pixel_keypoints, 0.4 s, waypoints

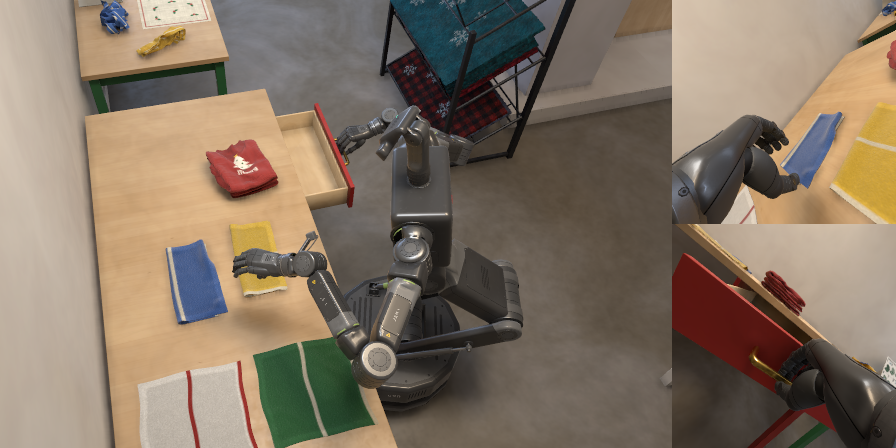R 35 -280 2378, -52 64 56, -79 -12 -60, 5, tips 16 41 122, 19 61 125, 5 61 125, -13 62 122, -28 58 109. L -240 131 1704, -46 45 77, 85 49 21, 45, tips 15 -17 124, 21 -77 125, 4 -77 125, -13 -77 122, -28 -80 110. Base. Camera 2383, 6 -62 -78

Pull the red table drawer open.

R536355504520388503518387506t503527485i501479492m500488494r501493497l500500500 L430541500427577500403558499t500500500i500500500m500501500r500501500l500500500 B500500500
